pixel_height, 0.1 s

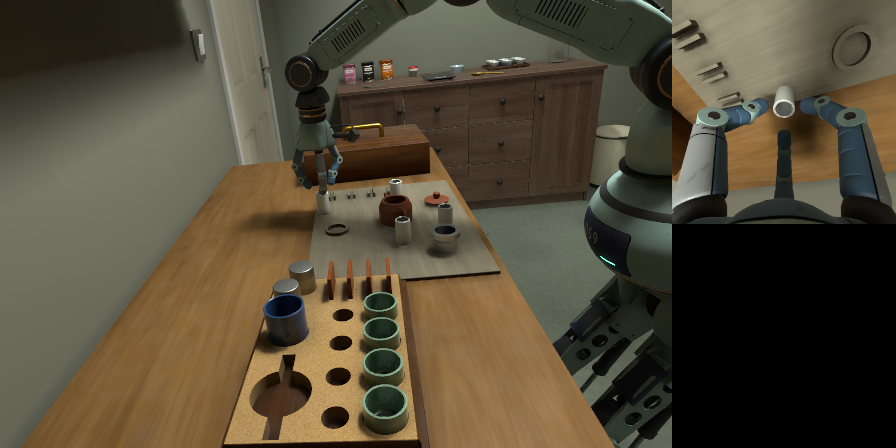R -74 354 1011, -1 100 4, -76 2 -65, 43, tips 0 -29 146, 26 15 147, -25 15 146. Base. Camera 437, -4 41 91, 99 11 0

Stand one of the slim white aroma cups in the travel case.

R320188071500500500501t500500500i500500500m500500500 B500500500
